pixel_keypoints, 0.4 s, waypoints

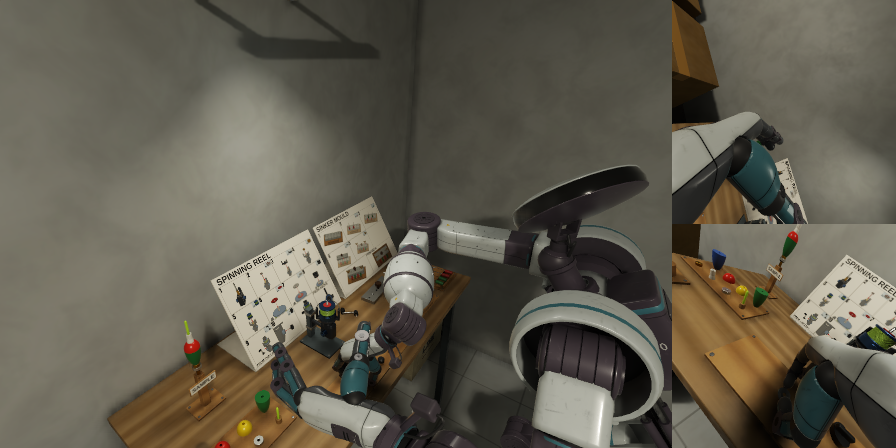R 56 444 989, 0 90 43, -94 -14 30, 7, tips 24 37 133, 27 75 135, 9 55 81. L -22 193 565, -14 -51 85, 96 -28 -1, 119, tips 21 14 152, 30 -130 154, 6 -130 154. Base. Camera 817, -3 -91 -41

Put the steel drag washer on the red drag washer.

R520682497522730499515727496t500502499i500497499m500500500 L495785499526659499445693498t500500500i500500500m500500500 B500500501
